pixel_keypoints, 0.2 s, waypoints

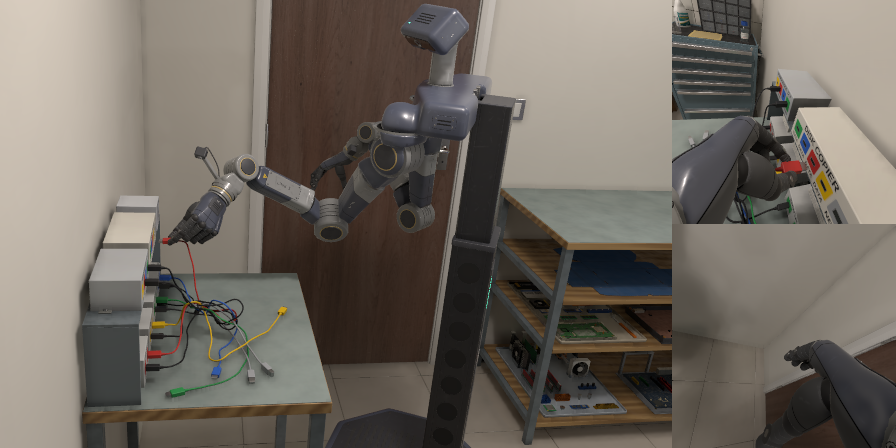R -20 -111 2239, -8 93 36, -95 -18 26, 96, tips 15 -12 123, 21 106 124, 4 106 125, -13 107 122, -28 104 102. L -372 32 1556, -76 64 8, -22 -37 90, 4, tips 15 -34 125, 15 -60 126, 7 -45 63, -10 -43 56, -22 -41 51. Base. Camera 834, 8 -93 -36

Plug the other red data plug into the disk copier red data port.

R496396500 L374469500335517497335521501t503475491i505525490m500500500r500501500l500500500 B500500500
